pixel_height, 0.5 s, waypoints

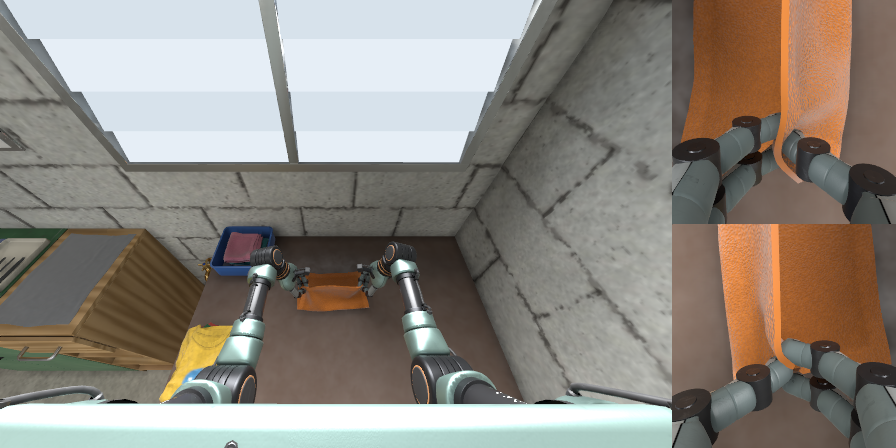R 99 778 348, -38 93 -1, 0 1 100, 0, tips 0 -3 141, 12 5 144, -12 5 144. L -120 780 344, 33 94 4, 1 4 -100, 0, tips 0 5 146, 12 -5 147, -12 -4 147. Base. Head 0 50. Camera 858, 0 77 64, 100 0 0

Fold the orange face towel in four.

R360279058494499490500t500520487i500483490m500482490 L303281057500500503500t500467478i500525485m500527484 B500500500 E500495
